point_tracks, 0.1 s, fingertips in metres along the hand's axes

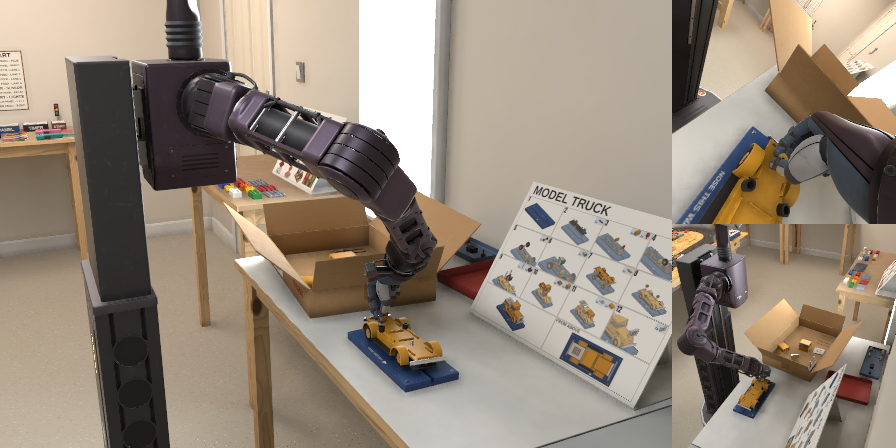R 85 172 1267, 1 96 28, -37 -25 89, 5, tips 16 31 103, 18 45 104, 5 51 104, -8 35 48, -18 35 43. Base. Camera 575, -1 -96 -28
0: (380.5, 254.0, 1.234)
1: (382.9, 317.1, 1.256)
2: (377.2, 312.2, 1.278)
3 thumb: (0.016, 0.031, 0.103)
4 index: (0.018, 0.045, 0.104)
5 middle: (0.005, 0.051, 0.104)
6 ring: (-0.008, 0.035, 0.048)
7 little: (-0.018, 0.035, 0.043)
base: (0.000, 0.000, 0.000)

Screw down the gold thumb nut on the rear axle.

0: (381.5, 254.6, 1.234)
1: (382.0, 317.4, 1.258)
2: (379.9, 313.1, 1.277)
3 thumb: (0.019, 0.068, 0.079)
4 index: (0.016, 0.028, 0.094)
5 middle: (0.004, 0.029, 0.091)
